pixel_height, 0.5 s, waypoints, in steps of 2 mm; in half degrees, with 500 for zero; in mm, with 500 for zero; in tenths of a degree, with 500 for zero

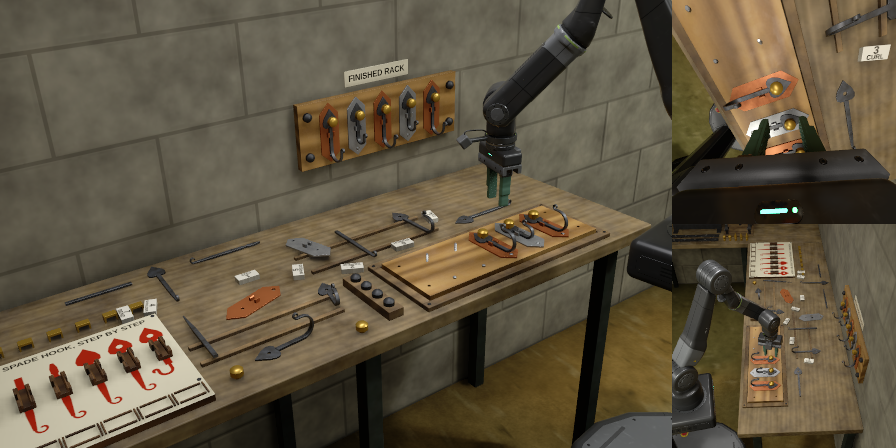R 336 653 1466, 0 100 0, -31 0 95, 42. Base. Camera 1572, -2 43 90, 100 5 0

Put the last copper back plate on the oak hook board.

R496196460500500500500 B523630500
